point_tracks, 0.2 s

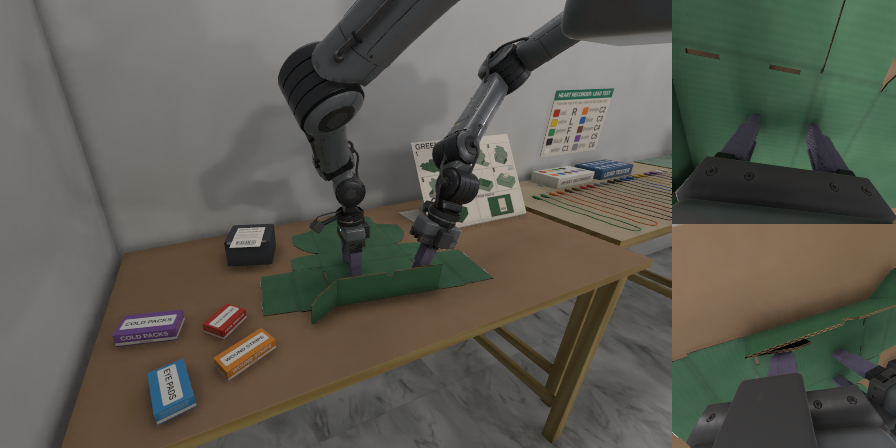R 193 105 757, -31 90 32, -92 -20 -33, 0. L 41 106 846, 5 91 42, -23 -40 89, 65. Base. Camera 461, -1 -91 -41
0: (438.7, 222.0, 0.719)
1: (421.1, 268.6, 0.760)
2: (413.9, 267.2, 0.754)
10: (349.1, 222.1, 0.795)
11: (346.5, 255.7, 0.883)
12: (355.3, 272.3, 0.808)
base: (0.000, 0.000, 0.000)

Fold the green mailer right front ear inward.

0: (441.0, 212.7, 0.725)
1: (423.5, 259.4, 0.766)
2: (416.4, 258.0, 0.759)
10: (350.1, 226.5, 0.795)
11: (347.9, 259.6, 0.884)
12: (356.9, 276.7, 0.807)
